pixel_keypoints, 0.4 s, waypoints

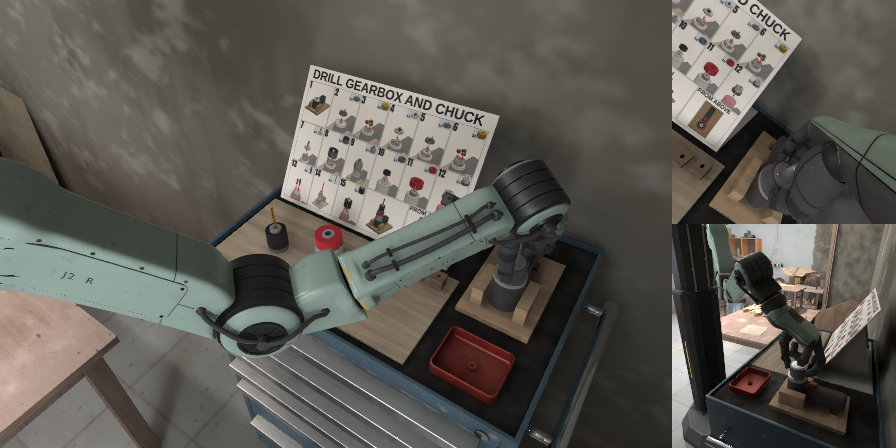R 291 62 800, 5 74 67, 58 -57 58, 38, tips 19 27 148, 31 84 150, 8 85 150, -13 51 68. Base. Camera 711, -5 -74 -67

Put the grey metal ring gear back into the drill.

R689474503667574501681539505t500499500i500501500m500501500r500499501 B500500500
